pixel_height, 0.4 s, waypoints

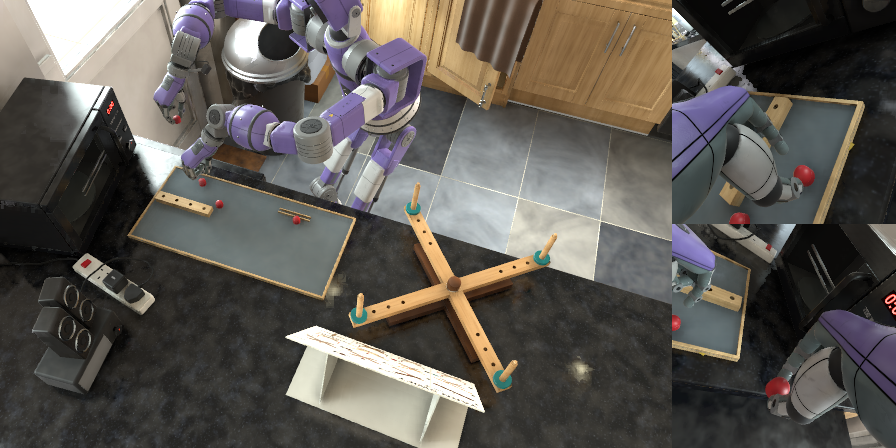R -480 1213 1224, 0 100 0, -66 0 -75, 7, tips 15 32 124, 16 63 125, 6 45 63, -11 43 56. L -400 1285 1064, 0 100 0, 86 0 51, 17, tips 15 -25 124, 15 -69 126, 6 -43 74, -10 -40 66. Base. Camera 1345, 1 82 57, 100 -1 0

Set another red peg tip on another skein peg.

R175116132500500500493t501513496i502487496m500500500r500500500 L201180024500500500499t500500500i500500499m500500500r500500500 B500500500
